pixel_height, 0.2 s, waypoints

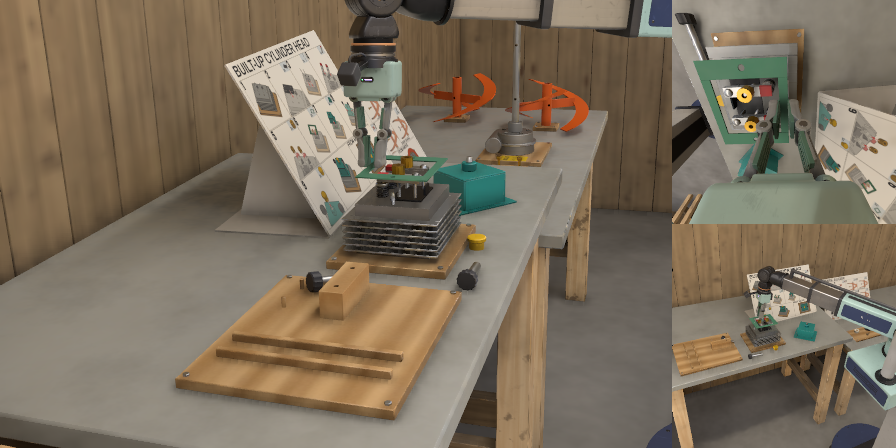R 38 320 1251, -4 99 -12, -94 0 34, 10. Base. Camera 446, -1 32 95, 100 4 0

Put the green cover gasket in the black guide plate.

R372169106500500500490 B500500500
